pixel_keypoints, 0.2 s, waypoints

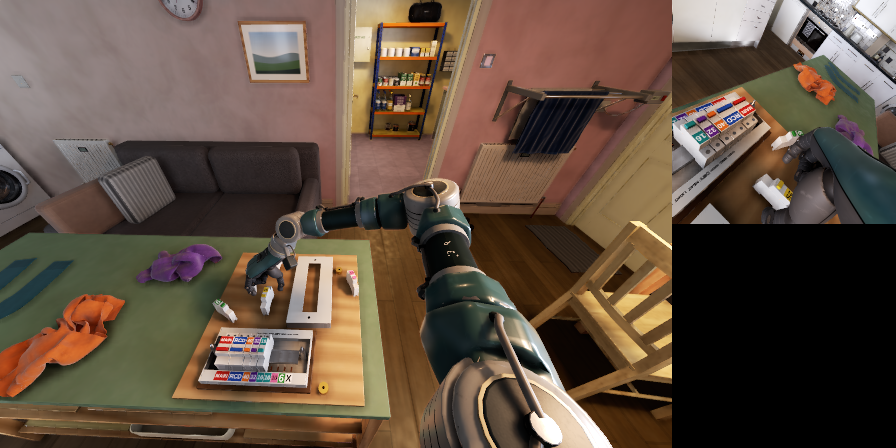R -200 189 646, 2 82 57, -98 14 -16, 39, tips 15 10 124, 15 83 125, 6 43 74, -10 40 66, -21 39 60. Base. Camera 1491, 0 -78 -63

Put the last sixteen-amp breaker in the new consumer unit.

R424538541439583526424582546t500500500i500500500m500500500r500499498l500500500 B500499500
